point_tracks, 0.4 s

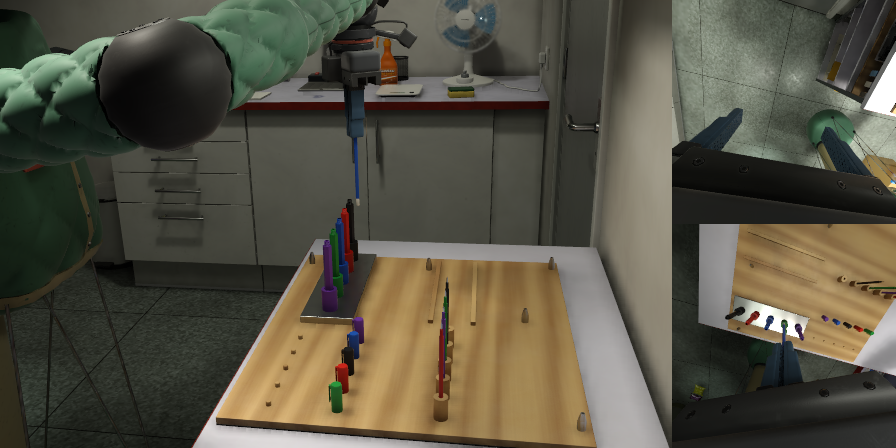R 29 -147 1166, 4 94 33, 33 30 -89, 3. L 27 -388 1786, 4 94 34, -18 34 -93, 110. Base. Camera 555, -4 -94 -34
0: (351.5, 48.5, 1.126)
1: (351.4, 126.4, 1.176)
2: (356.6, 129.1, 1.156)
10: (344.9, 6.5, 1.745)
11: (341.9, 63.0, 1.726)
12: (350.8, 55.6, 1.846)
base: (0.000, 0.000, 0.000)

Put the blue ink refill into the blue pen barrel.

0: (332.0, 54.1, 1.171)
1: (332.8, 128.9, 1.220)
2: (336.9, 131.3, 1.202)
10: (344.8, 6.6, 1.746)
11: (341.9, 63.1, 1.726)
12: (350.8, 55.6, 1.846)
